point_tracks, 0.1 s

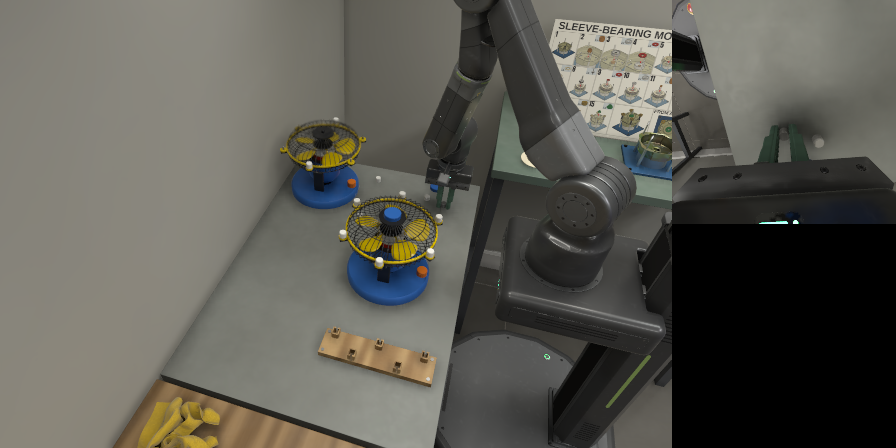R 289 -56 1274, 2 72 69, -95 -20 24, 13. Base. Camera 862, -2 -72 -69
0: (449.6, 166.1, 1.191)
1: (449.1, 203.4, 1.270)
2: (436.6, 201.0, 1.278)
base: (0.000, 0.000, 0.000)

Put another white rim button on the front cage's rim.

0: (449.9, 163.2, 1.184)
1: (446.9, 200.3, 1.265)
2: (439.3, 198.8, 1.270)
